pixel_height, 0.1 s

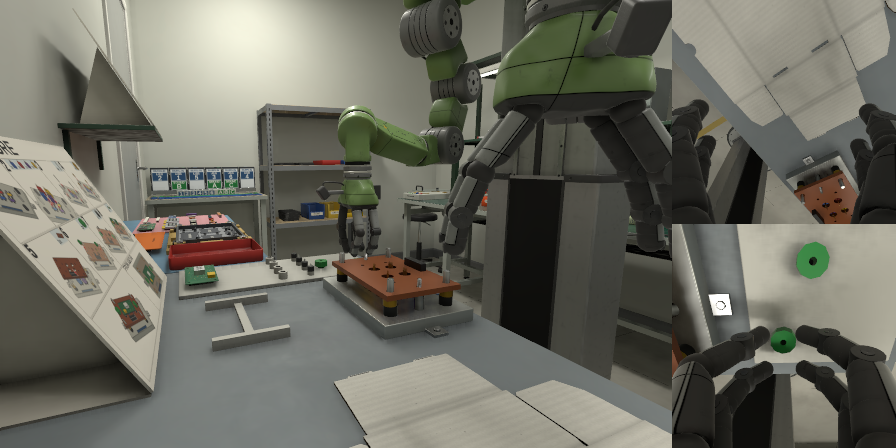R 45 178 780, 0 100 0, -39 0 92, 23, tips 18 -20 146, 18 19 146, -18 20 146, -18 -19 146. L 164 55 272, 0 100 0, -98 0 19, 126, tips 18 74 147, 18 -74 147, -18 -74 147, -18 74 147. Base. Camera 228, 0 16 99, 100 1 0

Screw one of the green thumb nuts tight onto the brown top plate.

R356250044500500500501t500500500i500501500m500501500r500499500 L553235174
